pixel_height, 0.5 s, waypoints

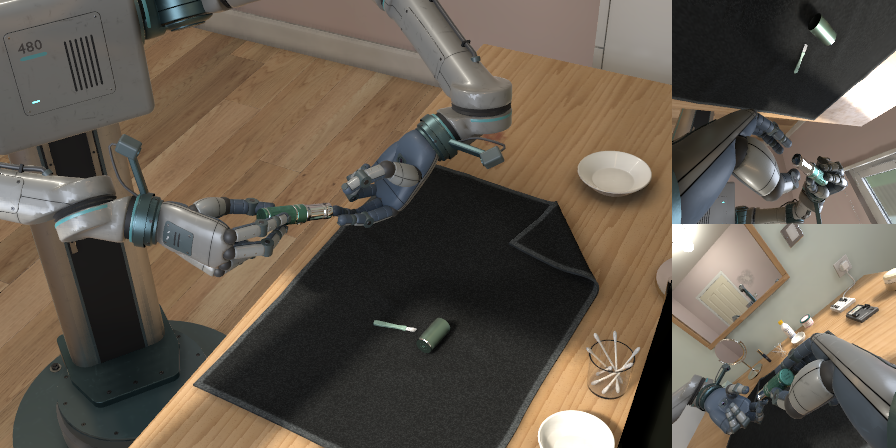R -118 771 967, 81 22 54, 54 9 -84, 16, tips 15 33 122, 24 65 123, 6 63 123, -8 29 64, -17 30 57. L -26 799 1027, -82 -20 -54, 28 -96 -7, 32, tips 15 -25 122, 24 -71 123, 6 -71 123, -8 -32 78, -18 -32 71. Camera 961, -3 63 78, 100 5 0

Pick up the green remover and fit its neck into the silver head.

R268213194506502495485t501513495i500494499m500492497r499500500l500500501 L343202164501500500501t500501500i500500500m500500500r500500500l500500501
